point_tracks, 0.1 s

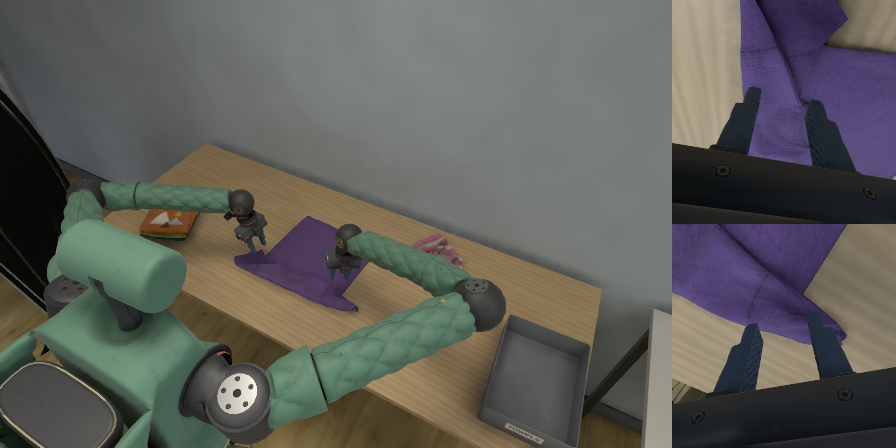R 12 179 1559, -14 66 74, 98 -1 20, 40. L -284 81 1654, 16 74 66, 59 -61 53, 40. Base. Camera 1332, 1 -72 -70
0: (343.9, 253.9, 1.471)
1: (329.9, 275.3, 1.553)
2: (346.8, 274.8, 1.565)
10: (247.8, 220.9, 1.575)
11: (262.9, 240.0, 1.670)
12: (251.7, 250.4, 1.638)
base: (0.000, 0.000, 0.000)

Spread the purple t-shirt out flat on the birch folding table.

0: (341.3, 251.7, 1.477)
1: (327.4, 273.8, 1.557)
2: (343.7, 271.2, 1.575)
10: (251.7, 220.1, 1.578)
11: (265.9, 239.8, 1.672)
12: (255.0, 250.0, 1.638)
